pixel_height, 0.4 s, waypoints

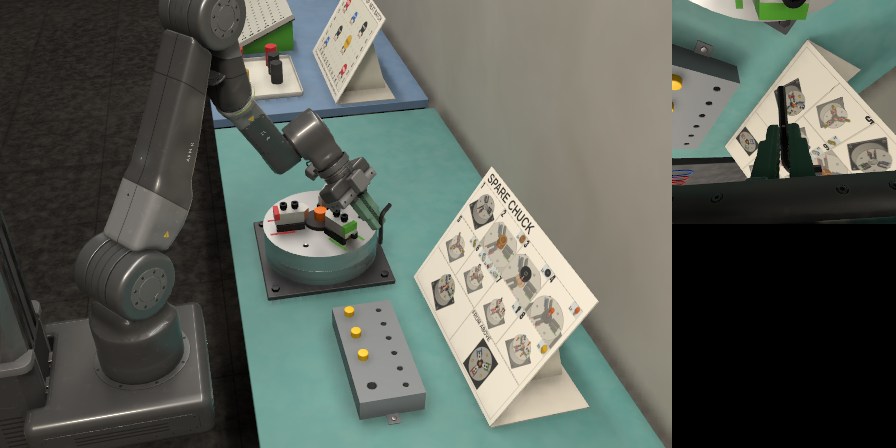R 77 860 1202, 59 78 -22, 58 -22 78, 8. Base. Camera 1051, 0 59 81, 100 0 0

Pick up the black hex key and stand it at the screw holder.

R374260161473489500492 B500500500
